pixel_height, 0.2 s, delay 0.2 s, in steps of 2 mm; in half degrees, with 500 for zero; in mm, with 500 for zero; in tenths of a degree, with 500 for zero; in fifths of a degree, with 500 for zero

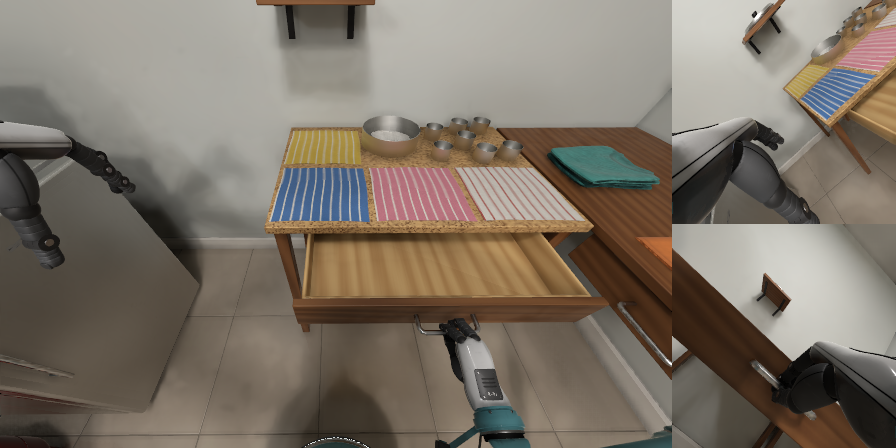R 226 501 168, 0 64 77, 0 -77 64, 0, tips 15 44 123, 21 52 125, 5 50 123. L -289 196 196, 0 100 0, 0 0 -100, 96, tips 15 12 123, 21 -106 124, 4 -106 125. Base. Head 0 47. Camera 1203, 0 73 68, 100 0 0

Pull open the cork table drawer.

R449341351500500500500t505529485i498476487m499495497 L089215503500500500500 E500501
